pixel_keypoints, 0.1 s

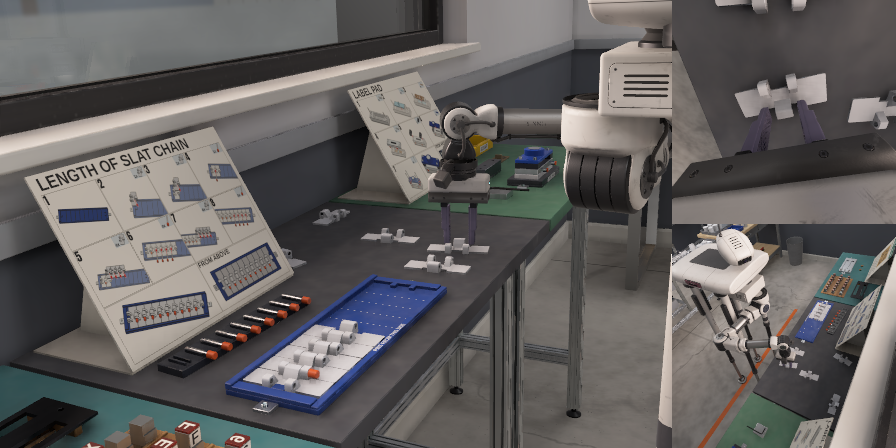R 237 25 1520, 5 96 27, -96 -3 28, 36. Base. Camera 477, -5 -96 -28

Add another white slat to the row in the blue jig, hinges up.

R621429500629521503614520498 B500500500
